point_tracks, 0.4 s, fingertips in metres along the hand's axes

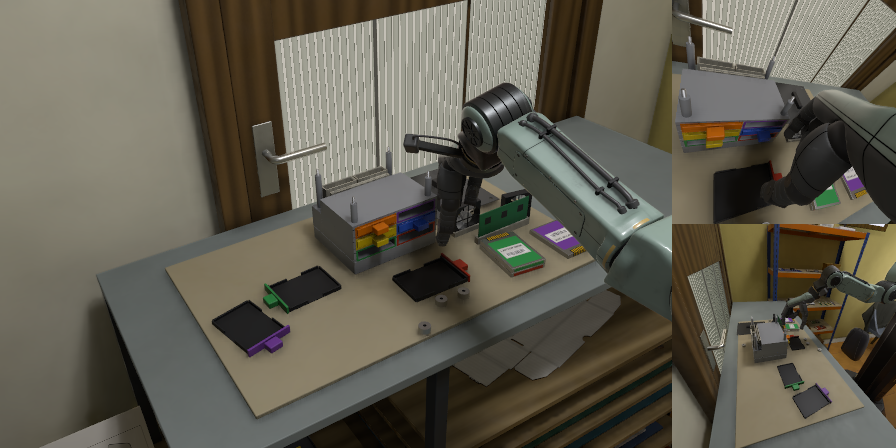R 170 -10 1024, -11 83 55, 13 -54 83, 50, tips 20 9 149, 19 104 150, 8 52 90, -13 48 79. Base. Camera 654, -6 -85 -53
0: (458.6, 149.8, 0.958)
1: (442.3, 229.0, 0.995)
2: (442.2, 205.6, 1.053)
3 thumb: (0.020, 0.009, 0.149)
4 index: (0.019, 0.104, 0.150)
5 middle: (0.008, 0.052, 0.090)
6 ring: (-0.013, 0.048, 0.079)
base: (0.000, 0.000, 0.000)

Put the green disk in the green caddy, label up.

0: (469.5, 150.0, 0.965)
1: (470.3, 229.7, 0.999)
2: (449.5, 208.0, 1.055)
3 thumb: (0.019, 0.010, 0.149)
4 index: (0.020, 0.103, 0.150)
